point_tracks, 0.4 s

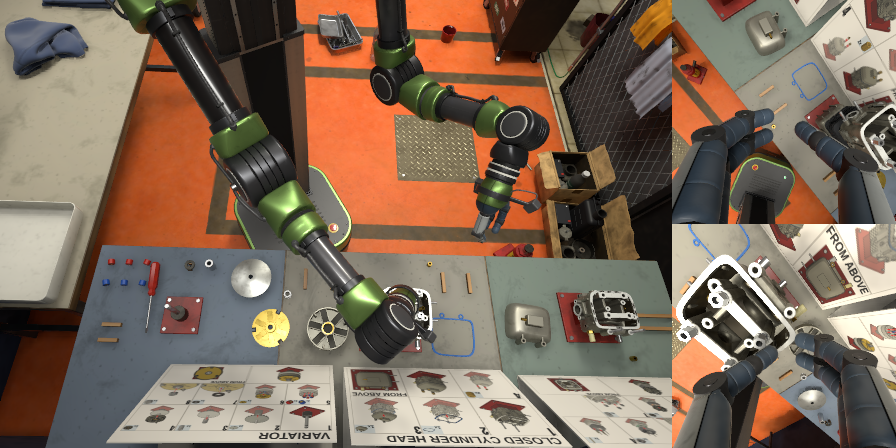R 108 204 818, -5 40 91, -59 73 -35, 17, tips 0 -15 144, 12 19 147, -12 19 147. L 334 16 849, 14 67 73, -67 61 -43, 21, tips 0 20 146, 12 -18 146, -12 -18 146. Base. Camera 1080, 4 -41 -91
0: (396.6, 307.2, 0.709)
1: (390.3, 311.5, 0.825)
2: (380.9, 325.6, 0.812)
3: (0.000, -0.015, 0.144)
4: (0.012, 0.019, 0.147)
5: (-0.012, 0.019, 0.147)
10: (494.2, 190.4, 0.762)
11: (481.0, 235.9, 0.840)
12: (490.2, 224.5, 0.858)
13: (0.000, 0.020, 0.146)
14: (0.012, -0.018, 0.146)
15: (-0.012, -0.018, 0.146)
base: (0.000, 0.000, 0.000)

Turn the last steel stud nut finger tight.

0: (402.9, 305.5, 0.710)
1: (397.3, 307.8, 0.828)
2: (385.0, 326.3, 0.811)
3: (0.000, -0.027, 0.147)
4: (0.012, 0.020, 0.147)
10: (494.4, 190.3, 0.762)
11: (481.1, 235.8, 0.840)
12: (490.3, 224.5, 0.858)
13: (0.000, 0.019, 0.145)
15: (-0.012, -0.018, 0.147)
base: (0.000, 0.000, 0.001)
